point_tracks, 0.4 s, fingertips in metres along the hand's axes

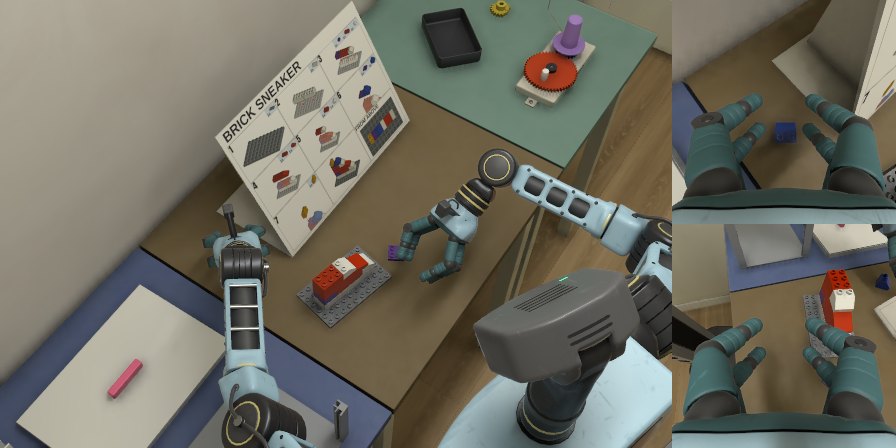R 147 72 1559, -62 76 19, -65 -63 44, 44, tips 19 -30 131, 19 30 131, -19 30 131, -19 -30 131. L -189 34 1642, -15 -17 97, 97 -21 12, 44, tips 19 30 131, 19 -30 131, -19 -29 131, -19 30 131. Base. Camera 1446, -2 -56 -83
0: (460.5, 211.8, 1.537)
1: (429.6, 275.1, 1.545)
2: (405.1, 252.0, 1.573)
3 thumb: (0.019, -0.030, 0.131)
4 index: (0.019, 0.030, 0.131)
5 middle: (-0.019, 0.030, 0.131)
6 ring: (-0.019, -0.030, 0.131)
10: (237.5, 254.3, 1.525)
11: (251.2, 237.3, 1.646)
12: (217.8, 244.7, 1.638)
13 thumb: (0.019, 0.030, 0.131)
14 index: (0.019, -0.030, 0.131)
15 middle: (-0.019, -0.029, 0.131)
16 ring: (-0.019, 0.030, 0.131)
base: (0.000, 0.000, 0.000)

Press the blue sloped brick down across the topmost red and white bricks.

0: (460.5, 211.9, 1.537)
1: (429.4, 275.1, 1.546)
2: (405.1, 252.1, 1.573)
6 ring: (-0.019, -0.029, 0.131)
10: (240.7, 260.4, 1.539)
11: (253.2, 243.2, 1.659)
12: (220.8, 250.6, 1.652)
13 thumb: (0.019, 0.027, 0.131)
14 index: (0.019, -0.028, 0.131)
15 middle: (-0.019, -0.027, 0.131)
16 ring: (-0.019, 0.027, 0.131)
base: (0.000, 0.000, -0.001)
